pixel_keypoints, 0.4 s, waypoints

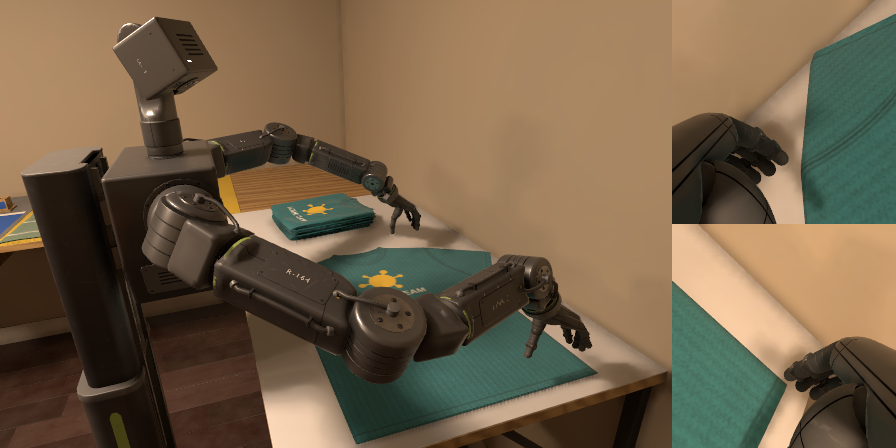R 399 228 802, 4 93 37, 95 -15 28, 81, tips 13 -10 103, 18 89 104, 3 90 105, -11 90 102, -24 88 86. L 213 14 1334, 3 93 37, -94 15 -30, 69, tips 12 1 104, 18 -80 106, 3 -80 105, -10 -81 102, -23 -78 90. Base. Camera 601, -5 -93 -37

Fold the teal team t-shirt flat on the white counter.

R721597500690690500733672500t500500500i500500500r500500500 L569454508557512509581506505t500500501i500500500m500499500r500500500l499497499 B500500500
